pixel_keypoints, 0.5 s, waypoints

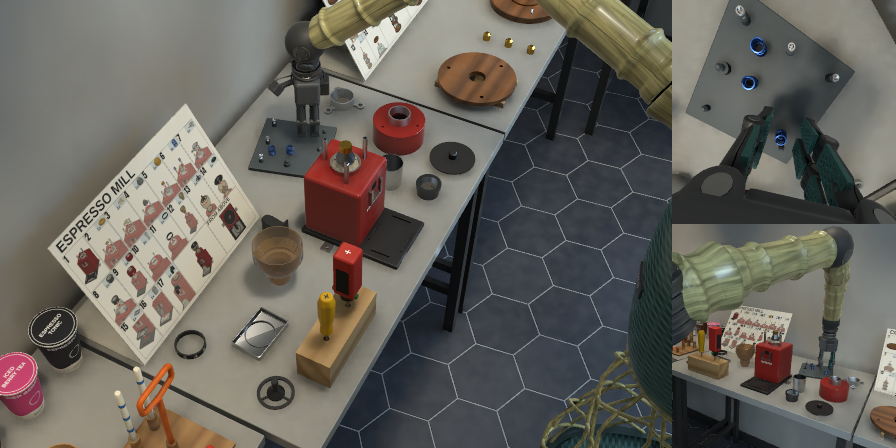R -64 -231 2065, 0 65 76, -6 -76 65, 36. Base. Camera 1452, 0 -66 -75

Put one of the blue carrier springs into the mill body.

R470295506472368505471343505 B500500500
